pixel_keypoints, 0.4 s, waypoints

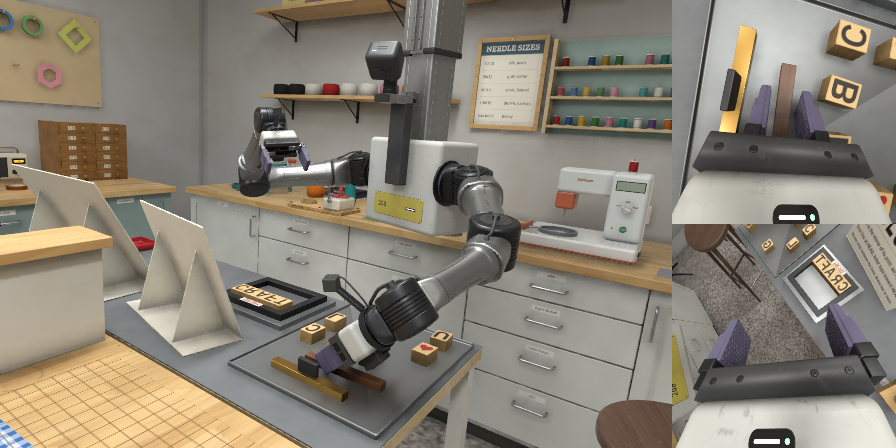R -126 -156 1215, 34 78 -53, -90 11 -42, 94. L -5 224 788, -64 56 53, 56 -14 82, 32. Base. Camera 409, 6 -98 -20

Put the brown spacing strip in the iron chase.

L545649500499693484493699517 B500500500
